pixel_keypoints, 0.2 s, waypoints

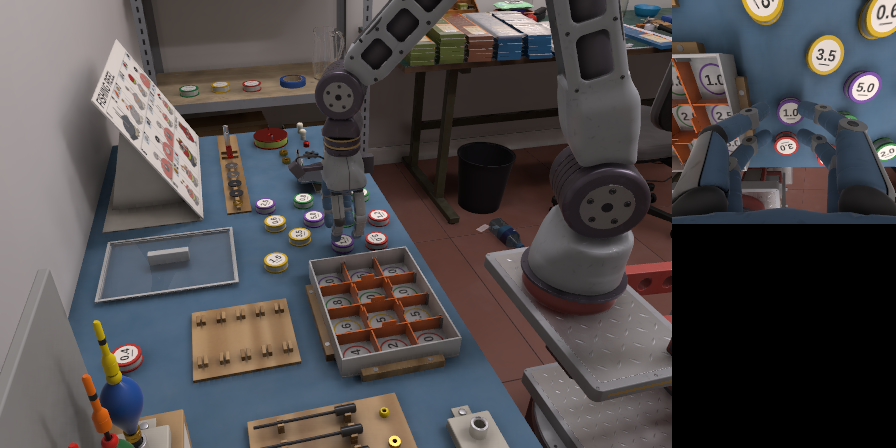R 12 3 970, 1 84 54, -24 -52 82, 30, tips 18 -23 147, 18 23 147, -18 23 147, -18 -23 146. Camera 583, 0 -84 -54

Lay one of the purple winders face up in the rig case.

R504409507507507510501489505t500500500i500500500m500500500r500500500
